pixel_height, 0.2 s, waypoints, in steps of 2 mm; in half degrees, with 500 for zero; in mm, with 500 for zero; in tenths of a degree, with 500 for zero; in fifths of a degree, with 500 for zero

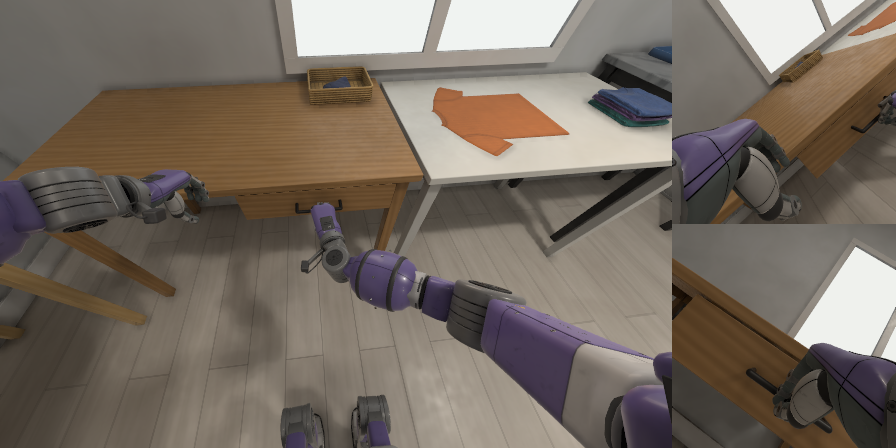R -59 551 435, -17 72 68, -17 -70 69, 0, tips 15 40 124, 21 50 126, 4 46 122, -12 48 120. L -312 387 328, 1 98 17, -7 17 -98, 40, tips 15 -19 124, 21 -74 126, 4 -75 125, -13 -75 121. Base. Head -6 54. Camera 1260, 0 81 59, 100 0 0

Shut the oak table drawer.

R317213354500500500500t500504499i500498499m499505503r499503501 L197206436500500500501t500500500m501500500r500501500 B500500500 E500500
